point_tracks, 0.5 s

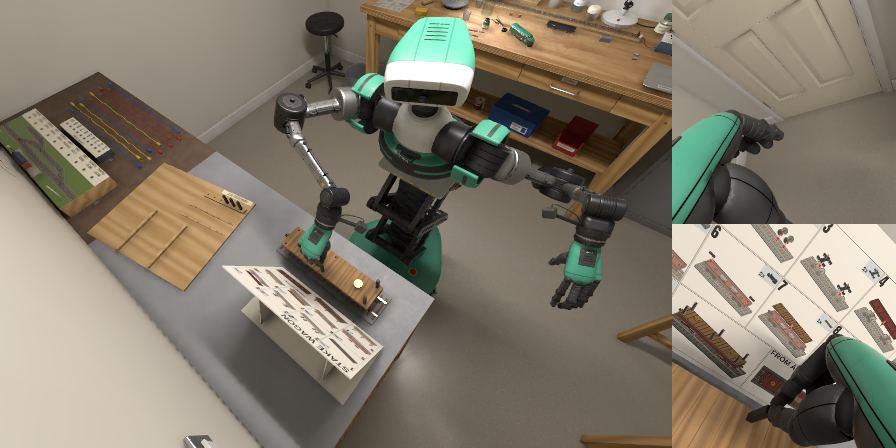R -47 113 938, 6 55 84, -64 66 -39, 0, tips 15 41 124, 17 51 125, 6 45 63, -10 43 56, -22 42 51. L 568 151 818, 5 54 84, 26 -82 51, 96, tips 15 12 123, 21 -106 124, 4 -106 125, -13 -107 122, -28 -104 102. Base. Camera 1826, -5 -55 -84
0: (314.8, 240.9, 0.838)
1: (321.4, 258.7, 0.942)
2: (317.0, 263.5, 0.934)
3: (0.015, 0.041, 0.124)
4: (0.017, 0.051, 0.125)
5: (0.006, 0.045, 0.063)
6: (-0.010, 0.043, 0.056)
7: (-0.022, 0.042, 0.051)
10: (581.7, 260.8, 0.717)
11: (551.7, 261.4, 0.847)
12: (556.2, 302.4, 0.788)
13: (0.015, 0.012, 0.123)
14: (0.021, -0.106, 0.124)
15: (0.004, -0.106, 0.125)
16: (-0.013, -0.107, 0.122)
17: (-0.028, -0.104, 0.102)
base: (0.000, 0.000, 0.000)

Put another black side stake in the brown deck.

0: (289.9, 219.9, 0.857)
1: (300.3, 238.1, 0.964)
2: (293.2, 245.6, 0.951)
3: (0.015, 0.028, 0.124)
4: (0.015, 0.066, 0.125)
5: (0.006, 0.044, 0.072)
6: (-0.010, 0.040, 0.065)
7: (-0.021, 0.039, 0.059)
10: (581.7, 260.8, 0.717)
11: (551.7, 261.5, 0.847)
12: (556.2, 302.4, 0.788)
